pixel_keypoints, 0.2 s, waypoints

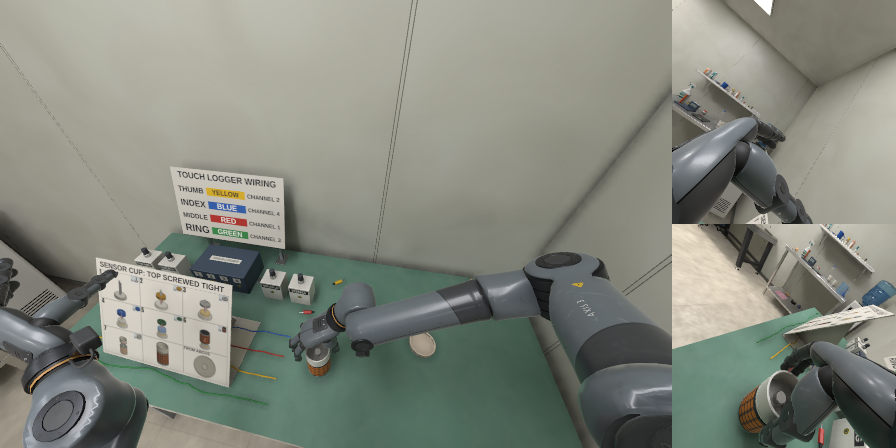R -51 337 647, 1 75 66, -100 7 -7, 79, tips 17 -2 123, 28 94 125, 6 94 125, -13 40 66. L -433 79 382, -25 -60 76, 90 15 42, 96, tips 17 13 122, 29 -106 123, 6 -107 125, -18 -107 121. Base. Camera 777, 0 -76 -65

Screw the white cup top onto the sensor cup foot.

R477655503497677516462697489t500500500i500500500m500500500r500500500 L164687500272577500171570501 B500500500
